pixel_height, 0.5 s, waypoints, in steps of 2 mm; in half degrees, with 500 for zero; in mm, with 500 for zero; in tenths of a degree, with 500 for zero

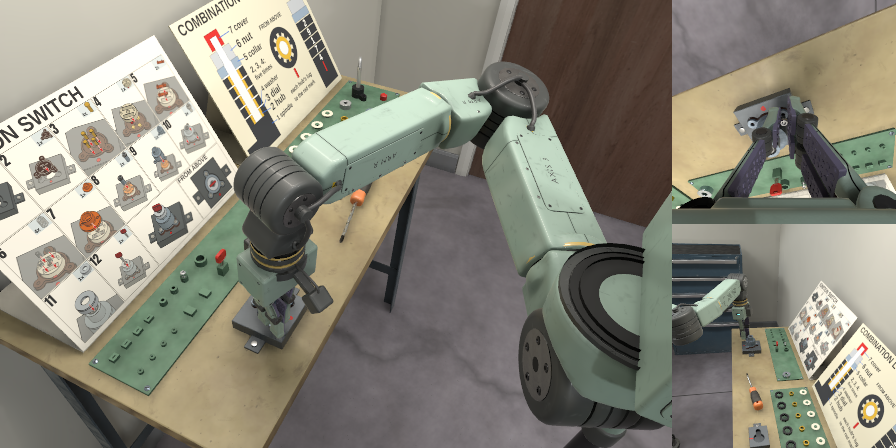R -61 578 395, -6 100 6, -72 0 -70, 8. Base. Camera 1457, 2 71 71, 100 -4 0

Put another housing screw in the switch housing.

R276316436500500500492 B500500500
